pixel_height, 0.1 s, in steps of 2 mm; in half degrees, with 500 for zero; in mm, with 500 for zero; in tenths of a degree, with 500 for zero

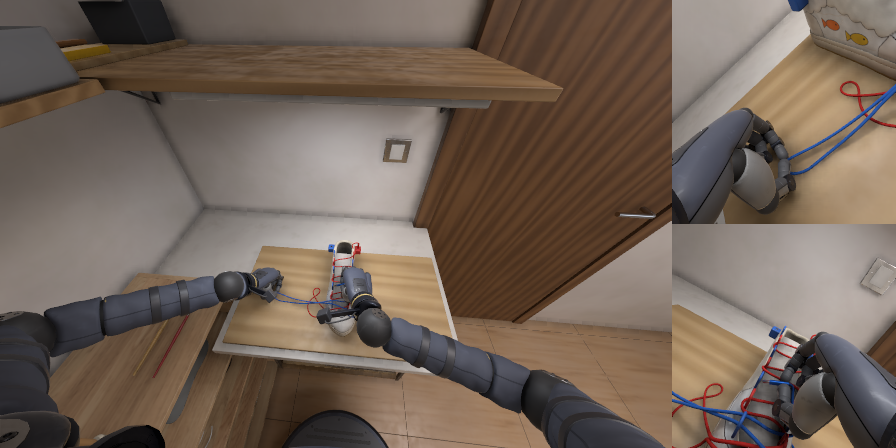R 19 598 352, -24 88 40, 2 -41 91, 0, tips 17 36 106, 19 53 108, 7 44 67, -10 41 59, -22 41 53. L -196 683 370, 10 99 -3, -33 0 -94, 0, tips 17 -37 106, 19 -51 107, 7 -44 69, -10 -41 61, -22 -40 55. Base. Camera 1561, 0 70 71, 100 0 0

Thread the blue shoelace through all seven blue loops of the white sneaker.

R342283481t500503499i500497499m500500500r500500500l501500500 L276292439500500500505t500504500i498490500m500500502r500499502l500500501 B500500500
